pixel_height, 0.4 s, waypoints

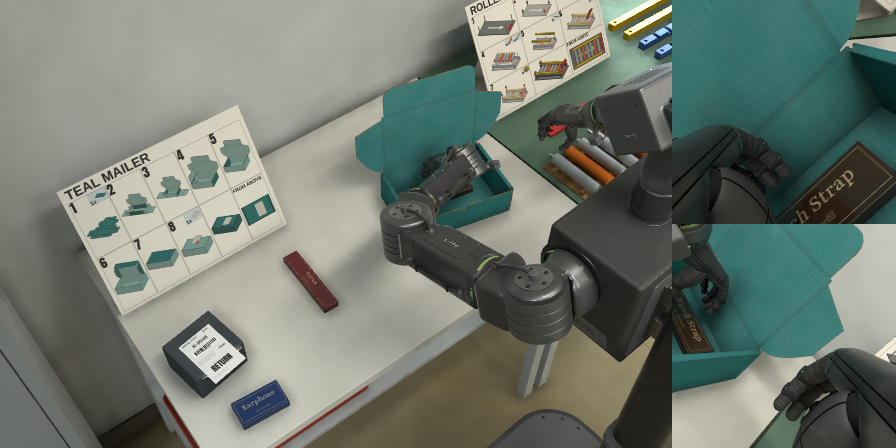R 422 1244 1278, -13 99 10, -77 -17 61, 36, tips 13 15 104, 17 63 106, 3 64 105, -11 64 102, -23 65 92. L 181 1342 1254, -3 100 6, 37 7 -93, 55, tips 13 -5 105, 18 -73 106, 3 -73 106, -10 -73 102, -23 -71 93. Base. Camera 1391, -4 76 65, 100 5 0

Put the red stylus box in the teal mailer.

R552140147500500500501t500500500i500500500m500500500r500499500l500500500 L438170120498476498506t500503500i500496500m500497500r500496500l499494498 B500500500
